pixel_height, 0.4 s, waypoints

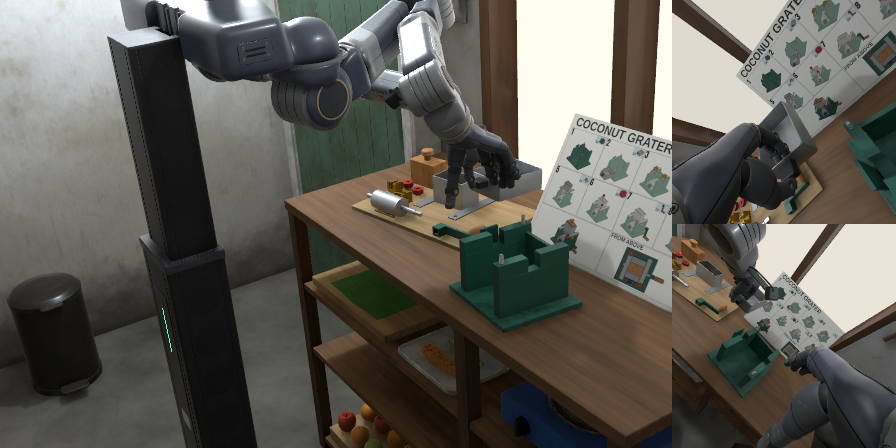R 174 562 1305, -1 100 0, 76 0 65, 96, tips 15 -12 123, 21 106 124, 4 106 125, -13 107 122, -28 104 102. L 228 677 1624, -10 98 16, -86 -1 -51, 22, tips 15 -30 124, 24 -66 125, 6 -67 125, -10 -43 56, -22 -42 51. Base. Camera 870, -4 42 91, 99 10 0

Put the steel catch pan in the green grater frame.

R474190308500501500500 L478194203500507500486t502480494i499510497m500510496r500500500l501501501
